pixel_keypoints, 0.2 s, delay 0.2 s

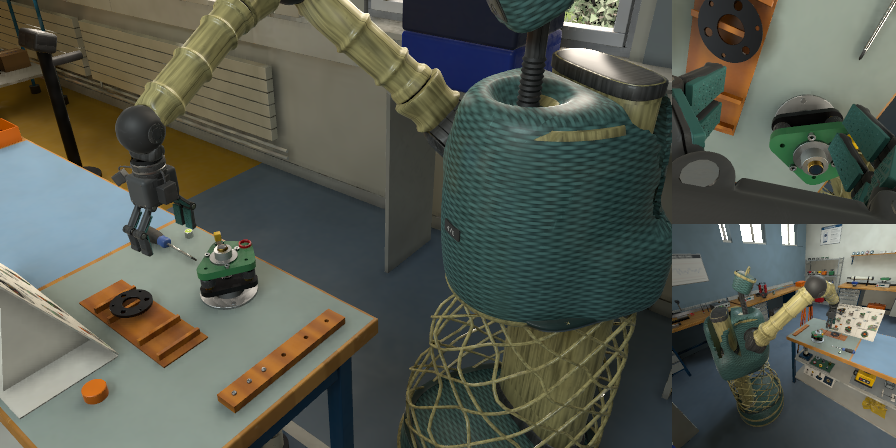R -344 25 1223, 4 85 53, 57 -46 68, 102. Base. Camera 805, -3 -85 -53

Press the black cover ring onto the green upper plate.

R280487492279592484307538500 B500500500
